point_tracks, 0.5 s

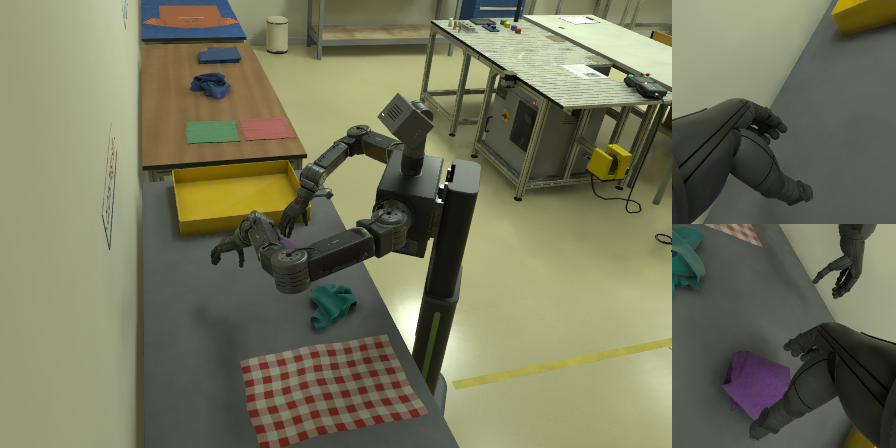R -137 19 1953, -7 82 56, -63 40 -66, 81, tips 12 -10 103, 18 88 105, 3 90 105, -11 90 102, -24 88 86. L -337 119 1762, -10 82 56, 97 22 -14, 64, tips 12 -1 104, 18 -77 105, 3 -78 105, -10 -77 102, -23 -79 90. Base. Camera 1236, 6 -83 -56
0: (296.8, 199.5, 1.886)
1: (305.5, 222.7, 1.987)
2: (286.0, 234.4, 1.920)
3: (0.012, -0.010, 0.103)
4: (0.018, 0.088, 0.105)
5: (0.003, 0.090, 0.105)
6: (-0.011, 0.090, 0.102)
7: (-0.024, 0.088, 0.086)
10: (228.5, 229.7, 1.694)
11: (241.1, 263.6, 1.756)
12: (216.3, 257.5, 1.768)
13: (0.012, -0.001, 0.104)
14: (0.018, -0.077, 0.105)
15: (0.003, -0.078, 0.105)
16: (-0.010, -0.077, 0.102)
17: (-0.023, -0.079, 0.090)
base: (0.000, 0.000, 0.000)

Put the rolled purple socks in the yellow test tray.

0: (292.5, 213.2, 1.897)
1: (300.5, 235.2, 2.000)
2: (282.7, 248.2, 1.929)
4: (0.018, 0.089, 0.105)
6: (-0.011, 0.090, 0.103)
10: (228.5, 229.7, 1.695)
11: (241.1, 263.6, 1.756)
12: (216.3, 257.5, 1.768)
15: (0.004, -0.077, 0.105)
16: (-0.010, -0.078, 0.102)
